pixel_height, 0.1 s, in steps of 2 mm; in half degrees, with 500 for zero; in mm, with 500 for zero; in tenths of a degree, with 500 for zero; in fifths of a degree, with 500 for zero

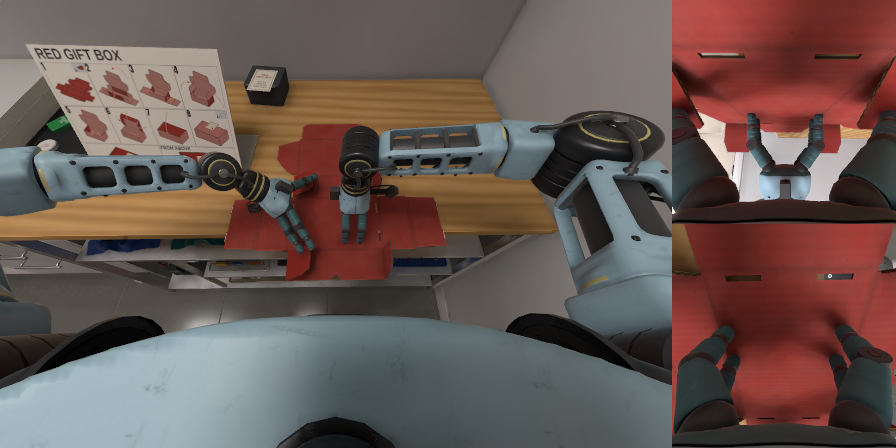R 40 503 279, 0 100 0, 1 0 -100, 106, tips 19 -60 131, 19 62 131, -19 62 131, -19 -60 131. L -58 476 276, 70 71 0, -1 0 100, 112, tips 18 95 112, 19 -95 112, -19 -95 113, -19 95 113. Base. Head 0 63. Camera 1358, 0 89 46, 100 0 0

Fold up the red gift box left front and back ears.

R350218422500500500497t499499500i500495501m500499500r500502501 L318216430500500500500t499499500i500501501m500500500r500500500 B500500500 E500500
